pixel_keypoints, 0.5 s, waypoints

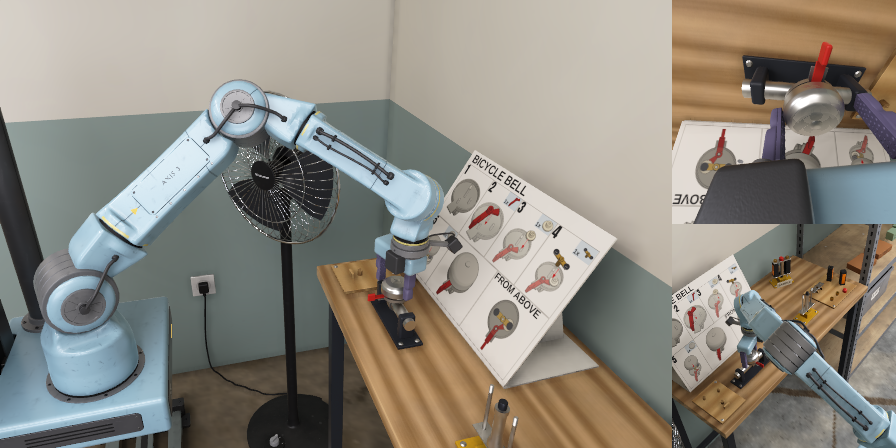R 131 127 980, -1 89 46, -55 -39 74, 70. Camera 642, 1 -89 -45

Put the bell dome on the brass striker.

R579509499595609504553580494
